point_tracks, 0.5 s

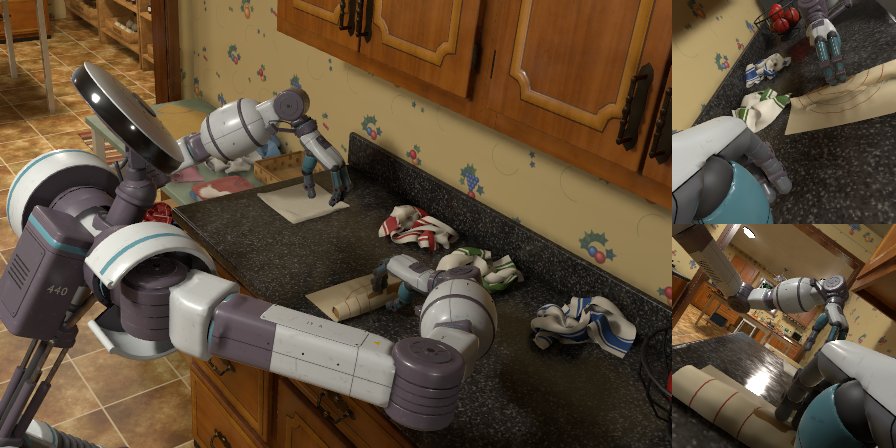R 117 165 1839, -36 53 77, -47 -81 34, 33, tips 22 32 153, 30 85 155, 6 85 154. L -34 -76 2076, -6 88 47, -88 -27 38, 45, tips 21 -26 153, 30 -91 155, 6 -91 154. Base. Camera 1957, 6 -88 -47
0: (406.9, 268.7, 1.747)
1: (390.6, 303.1, 1.830)
2: (379.4, 284.2, 1.848)
3: (0.022, 0.032, 0.153)
4: (0.030, 0.085, 0.155)
5: (0.006, 0.085, 0.154)
10: (324.6, 152.4, 2.019)
11: (311.3, 191.3, 2.088)
12: (332.9, 197.5, 2.064)
13: (0.021, -0.026, 0.153)
14: (0.030, -0.091, 0.155)
15: (0.006, -0.091, 0.154)
base: (0.000, 0.000, 0.000)

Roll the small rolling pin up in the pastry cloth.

0: (396.8, 256.5, 1.767)
1: (388.8, 299.5, 1.832)
2: (376.3, 284.4, 1.859)
3: (0.021, 0.032, 0.153)
4: (0.030, 0.083, 0.155)
5: (0.006, 0.083, 0.155)
10: (324.6, 152.4, 2.020)
11: (311.3, 191.2, 2.089)
12: (332.9, 197.5, 2.064)
13: (0.021, -0.025, 0.153)
